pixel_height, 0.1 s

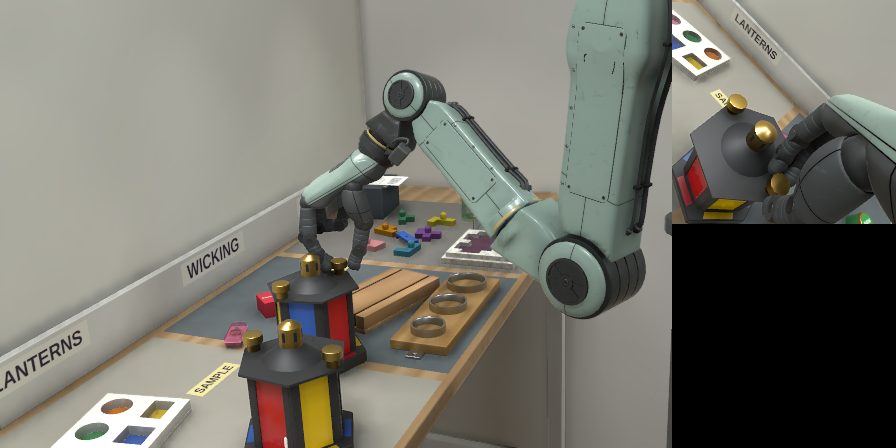R -31 421 1191, 0 100 0, -98 0 19, 20, tips 19 32 149, 31 71 150, 8 70 151, -13 49 80. Base. Camera 562, -2 29 96, 100 8 0

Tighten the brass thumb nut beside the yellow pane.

R337259139500507500481t502523494i498489496m499491495r500500496 B500500500
